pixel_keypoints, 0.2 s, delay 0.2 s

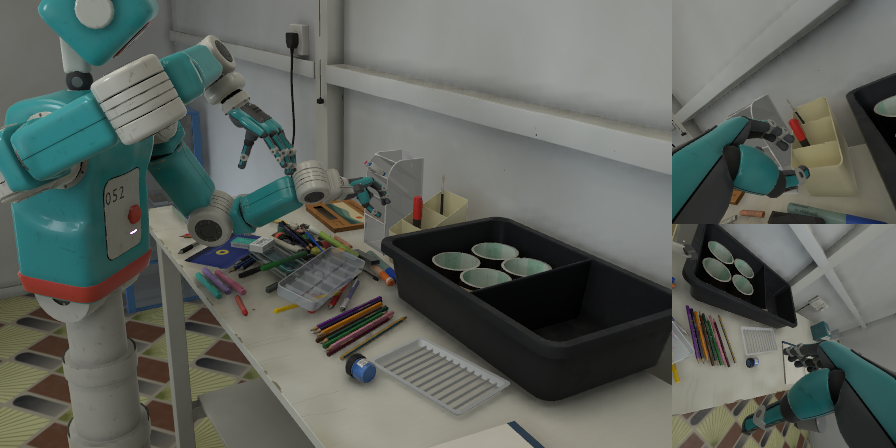R -100 -84 967, 0 94 34, 96 10 -27, 63, tips 10 -8 81, 14 69 82, 3 70 83, -8 70 80, -19 69 68. L 85 -33 1265, 63 69 37, -42 70 -58, 24, tips 10 -14 82, 16 -48 83, 4 -48 83, -6 -27 43, -15 -26 39. Camera 541, 0 -94 -34

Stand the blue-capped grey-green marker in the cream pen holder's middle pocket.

R427287500404409500457415500 L509407473527499484545475479t500500500i500500500m500499500r500500500l500500500
